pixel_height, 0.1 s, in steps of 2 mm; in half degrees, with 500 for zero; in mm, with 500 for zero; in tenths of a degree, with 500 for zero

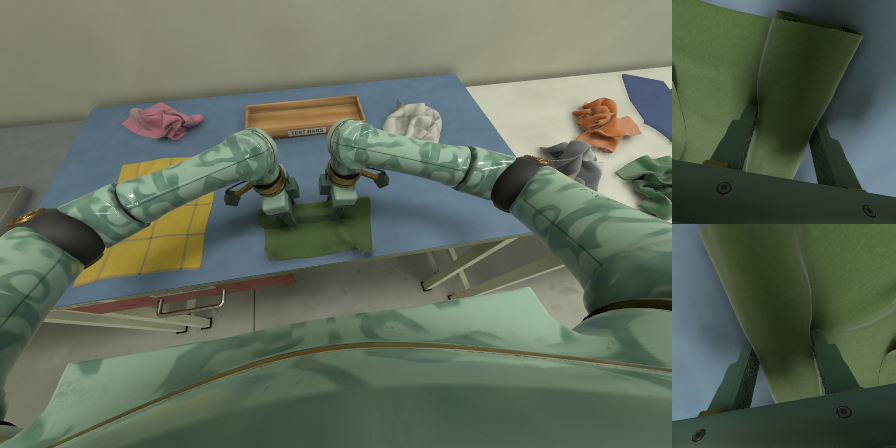R -8 487 308, -18 98 -2, 16 1 -99, 48. L -111 488 292, 17 99 2, -15 0 99, 48. Base. Camera 1366, 0 88 47, 100 0 0

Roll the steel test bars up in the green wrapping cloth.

R332206441500500500497 L291212440500500500497 B500500500
